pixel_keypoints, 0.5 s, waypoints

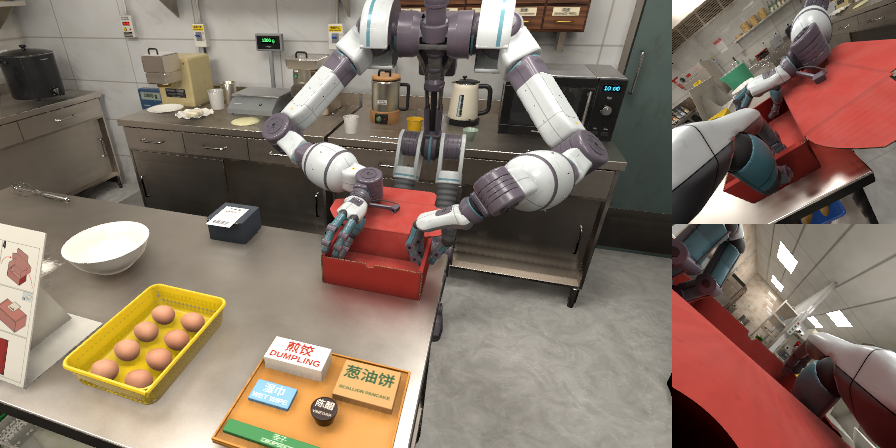R 3 74 1113, -40 91 -10, -23 -20 -95, 66, tips 24 22 153, 30 99 154, 6 118 153. L 233 84 1079, -7 85 51, 95 21 -22, 3, tips 22 -49 152, 29 -72 156, 5 -73 155. Base. Camera 1464, -2 -87 -49

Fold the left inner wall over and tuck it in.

R520481491507546503495541497t497496500i500502500m500490501 L601489498596550499590549497t505475489i499523491m500513495 B500500500
